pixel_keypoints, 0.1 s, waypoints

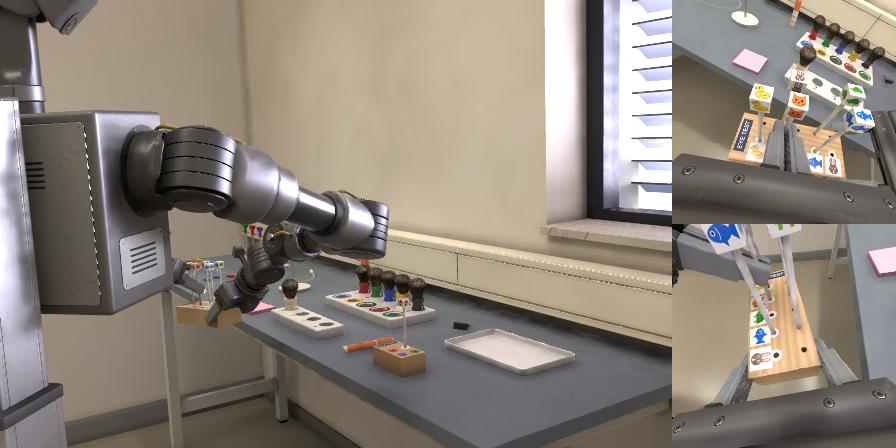R -258 209 1608, -52 61 60, 68 -13 73, 70. L -326 151 1651, 62 46 64, 73 -3 -69, 4. Camera 478, -5 -99 -13

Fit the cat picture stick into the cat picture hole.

R412590500374639502401627498 L323562500367594497357593503
